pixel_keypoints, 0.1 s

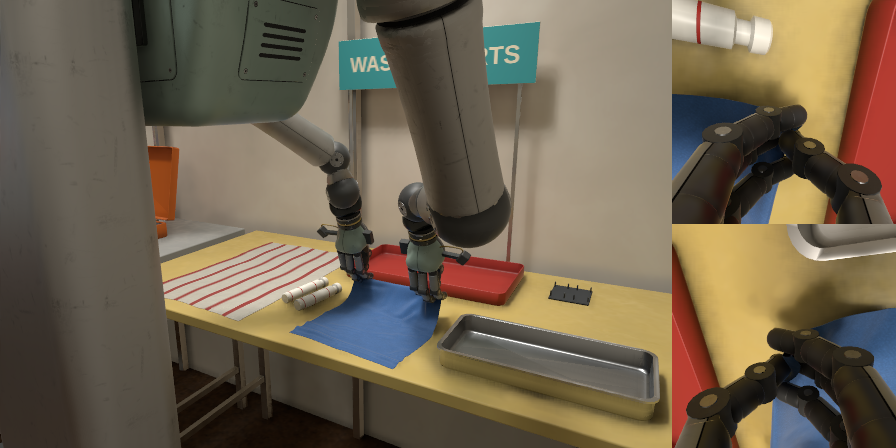R 214 149 1068, 23 83 51, -52 55 -65, 0, tips 0 -4 144, 23 -2 144, 0 13 148, -23 -2 144. L 64 123 1213, 21 84 50, 52 -53 67, 0, tips 0 5 145, 23 6 143, 0 -11 149, -23 4 143. Base. Camera 1281, -2 -97 -24

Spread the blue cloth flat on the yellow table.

R588534499597594500594603500t500511494i500500500m500489496r500500500 L514511499527565502521575497t500486493i500501500m500514495r500500500 B500500500
